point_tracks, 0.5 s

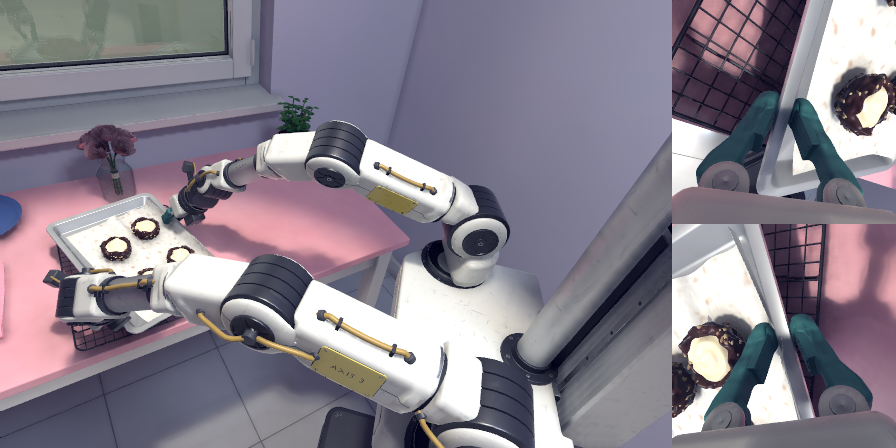R -383 -16 991, -70 36 61, 60 -17 78, 11. L -412 158 788, -26 26 93, 67 -65 37, 7. Camera 744, 14 -75 -65
0: (197.5, 195.7, 0.918)
1: (165.6, 217.2, 0.979)
2: (177.6, 215.1, 1.004)
10: (96.7, 302.3, 0.676)
11: (119.9, 302.4, 0.793)
12: (107.4, 312.8, 0.783)

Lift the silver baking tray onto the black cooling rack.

0: (188.4, 198.7, 0.907)
1: (159.4, 219.0, 0.974)
2: (167.4, 217.6, 0.990)
10: (78.5, 305.3, 0.666)
11: (102.9, 306.6, 0.782)
12: (93.2, 314.2, 0.774)
